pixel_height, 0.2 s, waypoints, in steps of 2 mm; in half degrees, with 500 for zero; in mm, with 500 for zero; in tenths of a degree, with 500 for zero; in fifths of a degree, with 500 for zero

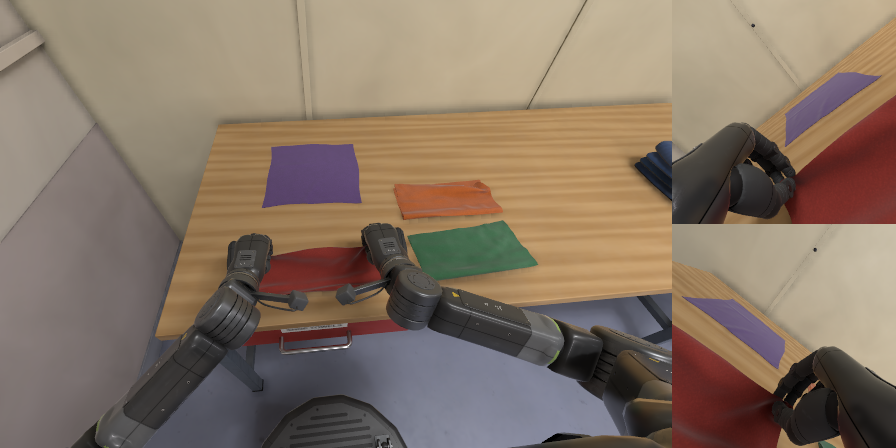R 76 536 373, -8 88 47, -13 -48 87, 0, tips 17 44 121, 21 58 124, 5 58 124, -13 55 122, -28 57 109. L -152 537 349, -2 88 48, 4 48 -87, 0, tips 15 -44 122, 20 -57 126, 4 -55 124, -13 -50 122, -27 -52 109. Base. Head -6 49. Camera 1389, 0 77 64, 100 0 0

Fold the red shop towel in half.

R368246425513500502500t500508497i499493498m500497499r500501500l500500500 L266255425512500500500t502487495i500512496m500503499l500500500 B500500500
